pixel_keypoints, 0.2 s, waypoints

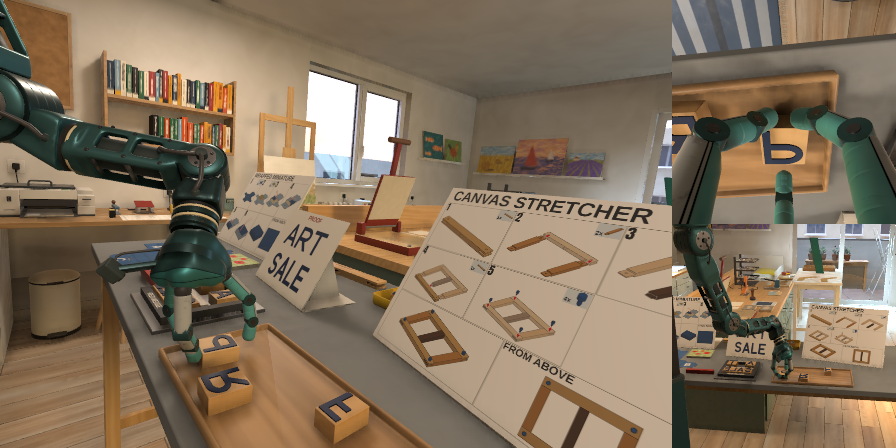R -189 164 478, -1 98 18, -5 -18 98, 51, tips 0 -15 153, 13 8 153, -60 35 152. Base. Camera 271, 7 -99 -14

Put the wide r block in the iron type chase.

R357551500354698505370660496t500500499i500500500m504498500 B500500500
